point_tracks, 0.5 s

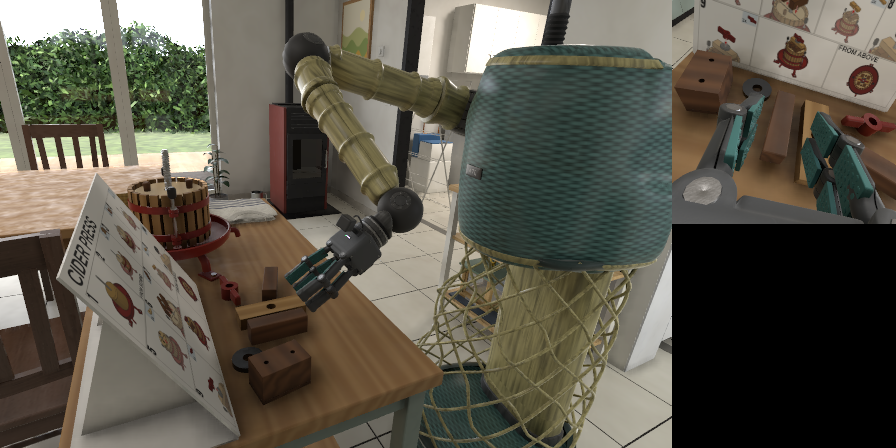R -56 116 696, -77 61 -16, -44 -33 84, 51. Camera 1239, 4 -94 -35
0: (354.8, 245.5, 0.715)
1: (311.8, 296.7, 0.666)
2: (297.1, 278.0, 0.725)

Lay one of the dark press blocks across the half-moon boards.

0: (354.2, 247.2, 0.716)
1: (311.3, 298.6, 0.667)
2: (296.6, 279.8, 0.726)
